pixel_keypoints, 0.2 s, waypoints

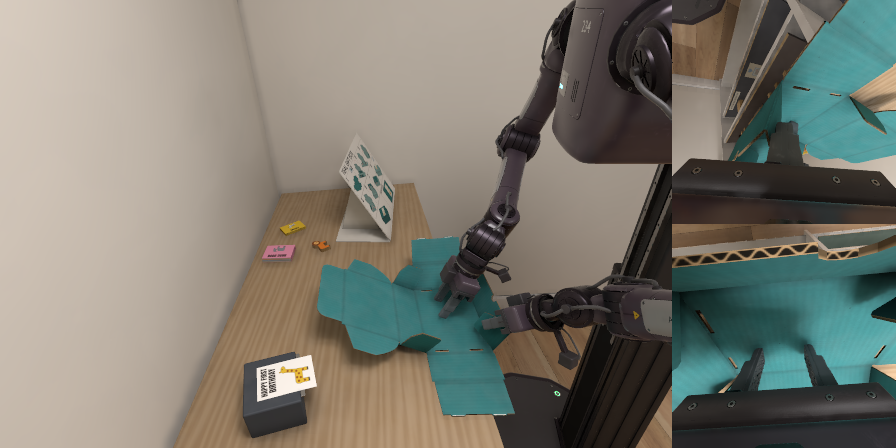R 271 207 897, -33 81 49, -5 51 -86, 49. L 340 222 778, -40 38 83, -90 2 -44, 0. Base. Camera 1494, -11 -86 -50

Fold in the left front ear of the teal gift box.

R628573509601609512607641506 L697634502646648501655645504 B500500500
